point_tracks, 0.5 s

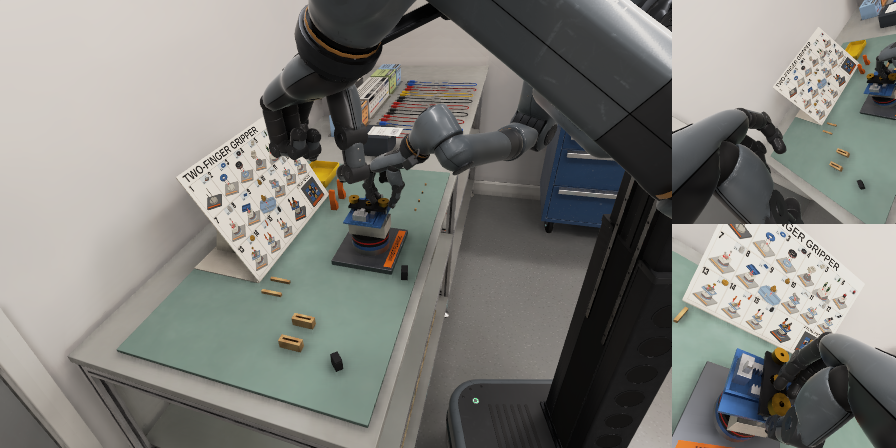R 108 -58 970, 2 81 58, -78 -35 52, 28, tips 16 24 123, 25 68 125, 6 68 124, -13 41 61. L -13 -56 442, 9 82 56, 65 38 -66, 32, tips 17 -13 109, 27 -79 110, 6 -44 75, -13 -40 67. Base. Camera 660, -9 -83 -55
0: (384.2, 150.1, 0.900)
1: (390.8, 201.3, 0.957)
2: (373.2, 194.7, 0.982)
3: (0.016, 0.024, 0.123)
4: (0.025, 0.068, 0.125)
5: (0.006, 0.068, 0.124)
6: (-0.013, 0.041, 0.061)
10: (308.4, 48.4, 0.375)
11: (339.0, 176.9, 0.425)
12: (308.0, 162.5, 0.459)
13: (0.017, -0.013, 0.109)
14: (0.027, -0.079, 0.110)
15: (0.006, -0.044, 0.075)
16: (-0.013, -0.040, 0.067)
base: (0.000, 0.000, 0.000)

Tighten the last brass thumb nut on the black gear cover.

0: (384.5, 148.4, 0.901)
1: (392.2, 198.5, 0.962)
2: (372.0, 195.3, 0.976)
3: (0.017, 0.025, 0.123)
4: (0.025, 0.069, 0.125)
5: (0.006, 0.069, 0.125)
6: (-0.013, 0.040, 0.066)
10: (308.8, 47.9, 0.375)
11: (339.4, 176.4, 0.425)
12: (308.3, 162.0, 0.459)
